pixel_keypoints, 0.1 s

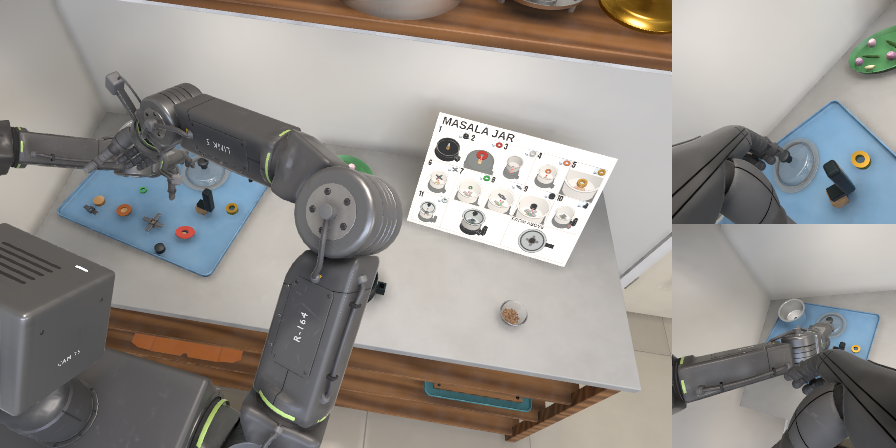R -365 -101 767, -84 50 20, 2 -34 94, 81, tips 13 -10 103, 18 89 104, 3 90 105, -11 90 102, -24 88 86. L -360 -103 1127, -5 55 83, -27 80 -54, 81, tips 13 10 103, 18 -89 104, 3 -90 105, -11 -90 102, -24 -88 86. Base. Camera 1082, 5 -55 -83

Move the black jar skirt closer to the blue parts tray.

R353383575271341508284366510t500500500i500500500m500500500r500500500l500500500 L333380500336457500355409500
